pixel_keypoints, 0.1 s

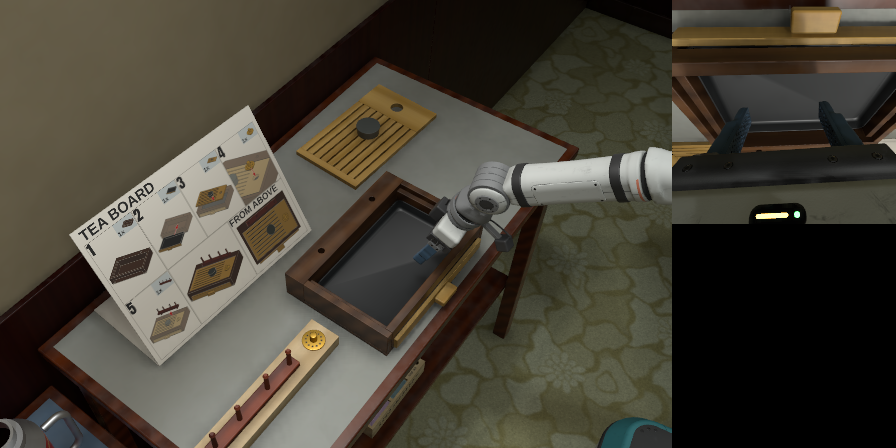R 182 35 1443, -35 42 83, -53 64 -55, 76. Base. Camera 1224, -1 -65 -76

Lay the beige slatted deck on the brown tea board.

R607458525587476523566525523 B500500500
